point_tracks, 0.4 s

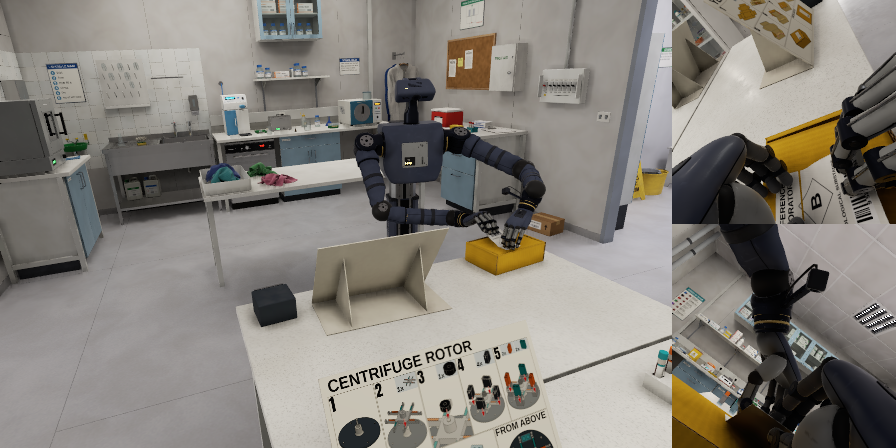R 626 32 1643, 40 69 -60, 19 -71 -68, 0, tips 15 38 124, 21 53 125, 4 52 125, -13 48 120, -27 50 110. L 660 72 1583, -2 93 37, 73 -24 64, 32, tips 16 -25 123, 21 -71 125, 4 -72 124, -13 -74 122, -27 -76 109. Base. Camera 726, -5 -94 -34
0: (475.1, 210.8, 1.715)
1: (492.4, 232.9, 1.650)
2: (494.7, 229.4, 1.636)
3: (0.015, 0.038, 0.124)
4: (0.021, 0.053, 0.125)
5: (0.004, 0.052, 0.125)
6: (-0.013, 0.048, 0.120)
7: (-0.027, 0.050, 0.110)
10: (514.1, 212.3, 1.539)
11: (511.5, 240.1, 1.600)
12: (505.3, 243.8, 1.567)
13: (0.016, -0.025, 0.123)
14: (0.021, -0.071, 0.125)
15: (0.004, -0.072, 0.124)
16: (-0.013, -0.074, 0.122)
17: (-0.027, -0.076, 0.109)
base: (0.000, 0.000, 0.000)

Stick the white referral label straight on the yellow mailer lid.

0: (475.9, 210.1, 1.711)
1: (491.7, 234.5, 1.655)
2: (497.0, 226.4, 1.623)
3: (0.015, 0.023, 0.124)
4: (0.021, 0.064, 0.125)
5: (0.004, 0.065, 0.125)
6: (-0.013, 0.061, 0.121)
7: (-0.028, 0.067, 0.110)
10: (514.5, 214.4, 1.541)
11: (512.0, 241.6, 1.605)
12: (505.2, 245.8, 1.569)
13: (0.016, -0.022, 0.124)
14: (0.021, -0.073, 0.125)
15: (0.004, -0.073, 0.125)
